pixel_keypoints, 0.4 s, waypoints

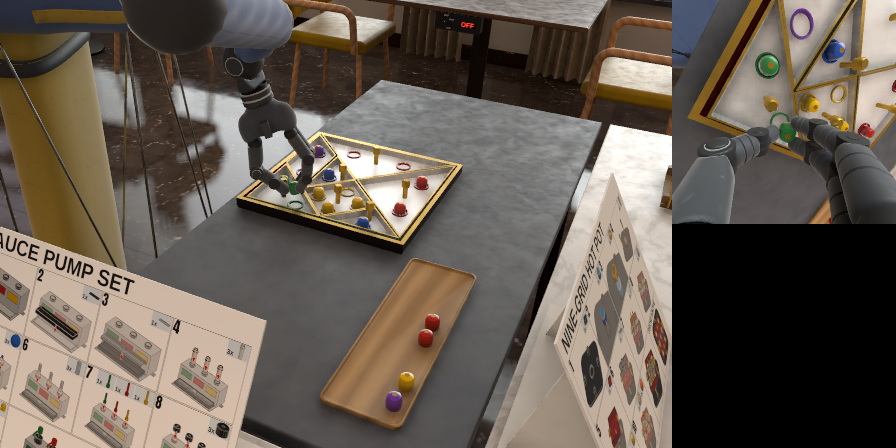R -91 -82 1386, 30 83 47, 95 -29 -9, 12, tips 0 -17 176, 15 18 178, -15 17 178. Base. Camera 737, 2 -85 -53

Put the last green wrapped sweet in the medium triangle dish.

R432371505448452505457448505t500507497i500495498m500496498 B500500500
